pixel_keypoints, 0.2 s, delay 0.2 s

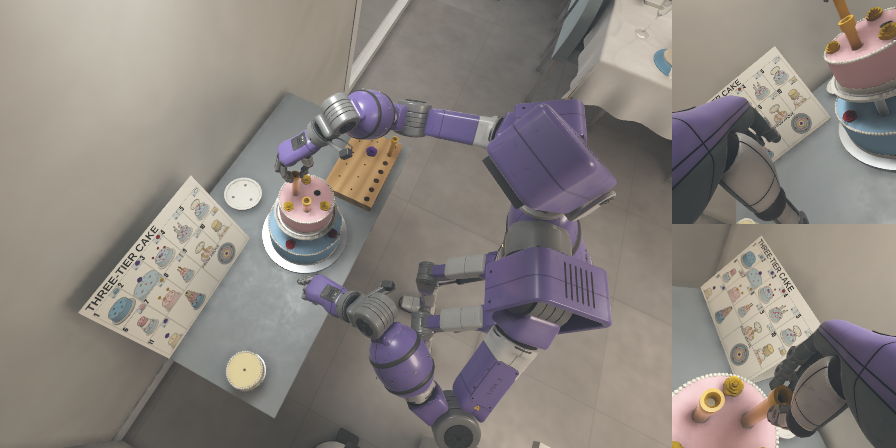R -107 -126 995, -9 43 90, -97 17 -18, 14, tips 15 30 124, 25 58 125, 5 59 124, -10 43 56. L -43 173 945, -23 33 91, 81 59 -1, 70, tips 15 12 123, 15 -101 125, 6 -44 74, -10 -40 66. Base. Camera 1901, 8 -43 -90

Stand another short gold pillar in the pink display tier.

R458402548462440542455441544t504532486i496483493m500486493r500499500 L492590500497621500466586500t500500500i499496498m500500500r500500500 B500500500
